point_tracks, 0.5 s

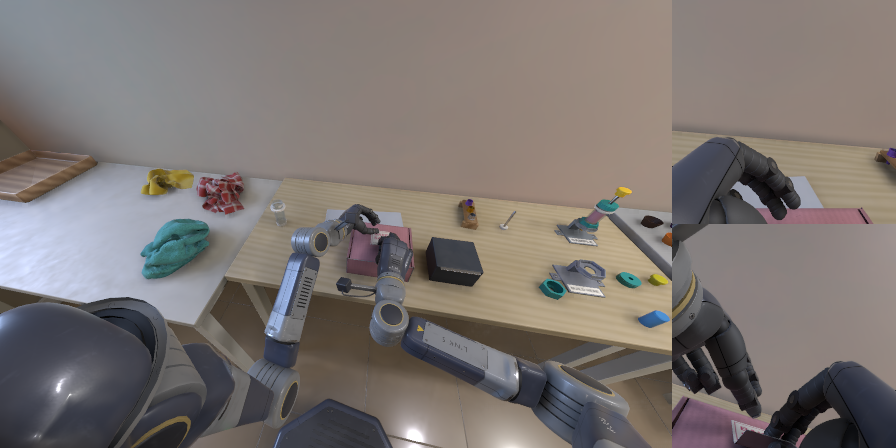R 130 62 628, 2 -8 100, 34 -94 -9, 0, tips 15 42 123, 23 51 125, 6 55 124, -10 43 56, -22 42 51. L 115 6 664, 79 33 52, -1 85 -53, 14, tips 15 -32 124, 23 -61 125, 6 -61 125, -10 -40 66, -21 -39 60. Base. Camera 578, 0 -71 -70
0: (391.2, 254.8, 0.508)
1: (380.2, 248.4, 0.628)
2: (382.8, 241.8, 0.627)
3: (0.015, 0.042, 0.123)
4: (0.023, 0.051, 0.125)
5: (0.006, 0.055, 0.124)
6: (-0.010, 0.043, 0.056)
7: (-0.022, 0.042, 0.051)
10: (342.7, 210.4, 0.602)
11: (374.4, 229.9, 0.655)
12: (373.4, 220.2, 0.673)
13: (0.015, -0.032, 0.124)
14: (0.023, -0.061, 0.125)
15: (0.006, -0.061, 0.125)
16: (-0.010, -0.040, 0.066)
17: (-0.021, -0.039, 0.060)
base: (0.000, 0.000, 0.000)

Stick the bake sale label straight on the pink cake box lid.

0: (390.7, 254.9, 0.510)
1: (379.8, 249.3, 0.631)
2: (382.3, 242.7, 0.629)
3: (0.016, 0.050, 0.120)
4: (0.022, 0.046, 0.123)
5: (0.006, 0.051, 0.122)
10: (345.3, 220.2, 0.615)
11: (376.4, 237.8, 0.669)
12: (375.4, 227.9, 0.686)
13: (0.014, -0.033, 0.124)
14: (0.023, -0.062, 0.125)
15: (0.006, -0.062, 0.125)
16: (-0.010, -0.041, 0.066)
17: (-0.021, -0.039, 0.059)
